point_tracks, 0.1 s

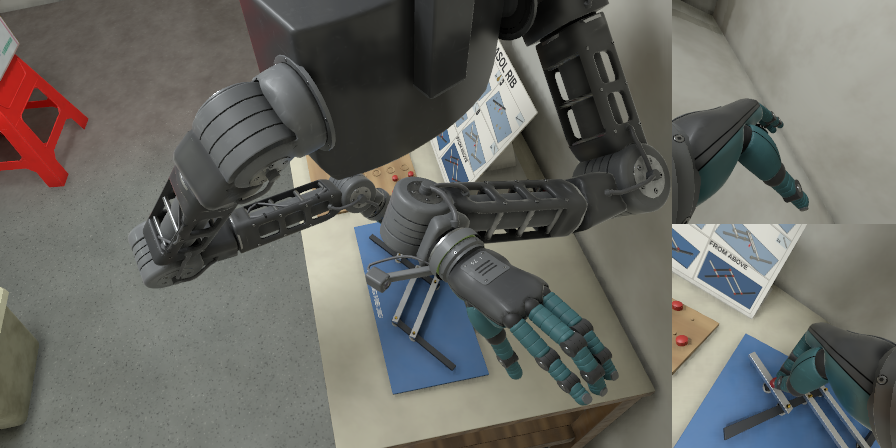R 154 20 1173, 11 56 82, 99 -11 -6, 0, tips 15 39 125, 17 52 126, 6 43 74, -10 40 66. L 207 152 531, 53 85 1, -21 12 97, 96, tips 15 12 123, 21 -106 124, 4 -106 125, -13 -107 122. Base. Camera 1048, -11 -56 -82
0: (405.2, 199.2, 1.075)
1: (400.9, 232.5, 1.174)
2: (410.0, 231.5, 1.173)
3: (0.015, 0.039, 0.125)
4: (0.017, 0.052, 0.126)
5: (0.006, 0.043, 0.074)
6: (-0.010, 0.040, 0.066)
10: (480.4, 273.8, 0.529)
11: (512.7, 368.0, 0.587)
12: (583.0, 387.0, 0.475)
13: (0.015, 0.012, 0.123)
14: (0.021, -0.106, 0.124)
15: (0.004, -0.106, 0.125)
16: (-0.013, -0.107, 0.122)
base: (0.000, 0.000, 0.000)

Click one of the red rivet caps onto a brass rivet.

0: (405.5, 199.8, 1.075)
1: (401.2, 233.0, 1.174)
2: (410.3, 232.0, 1.173)
3: (0.016, 0.044, 0.123)
4: (0.018, 0.045, 0.124)
5: (0.007, 0.043, 0.072)
6: (-0.010, 0.041, 0.064)
